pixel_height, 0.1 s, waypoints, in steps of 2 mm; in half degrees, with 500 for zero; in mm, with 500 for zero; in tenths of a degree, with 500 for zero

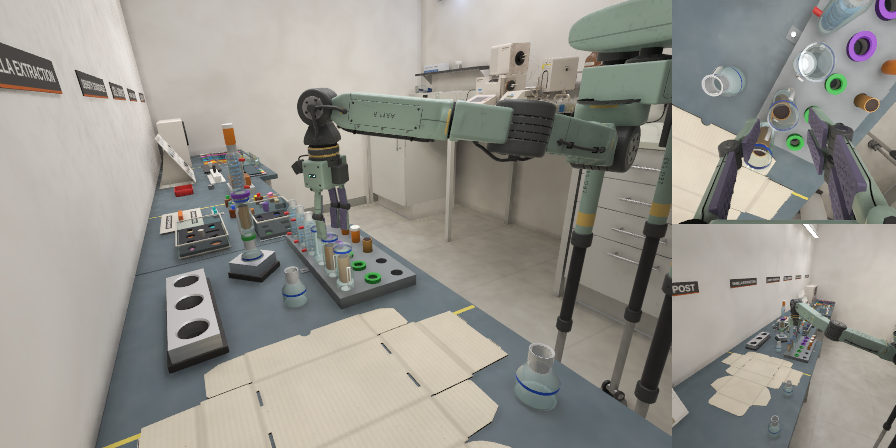R -34 271 700, 0 100 0, 60 0 80, 53. Base. Camera 1200, -3 36 93, 100 8 0

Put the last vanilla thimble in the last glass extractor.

R338214472500501500487
